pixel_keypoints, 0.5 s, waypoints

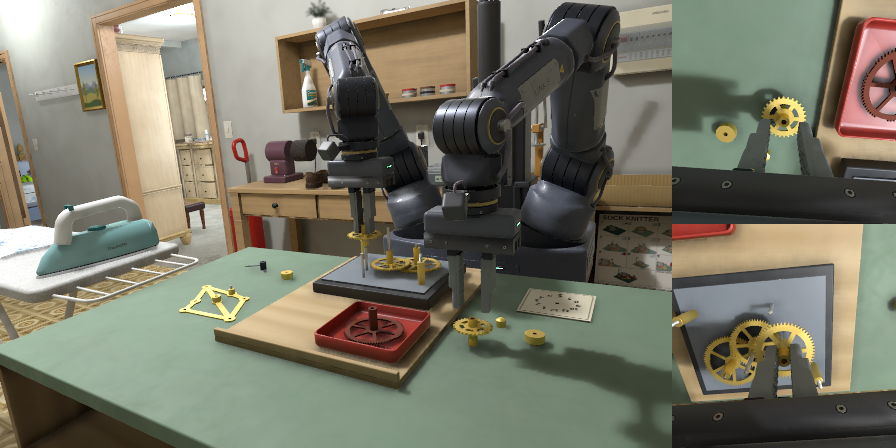R 51 3 839, 8 97 22, -84 -5 53, 11. L 179 100 612, 8 97 23, -84 -6 53, 26. Base. Camera 311, -8 -97 -22

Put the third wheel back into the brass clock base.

R523402502532502505522501498 L633486502617615501652622501 B500500500
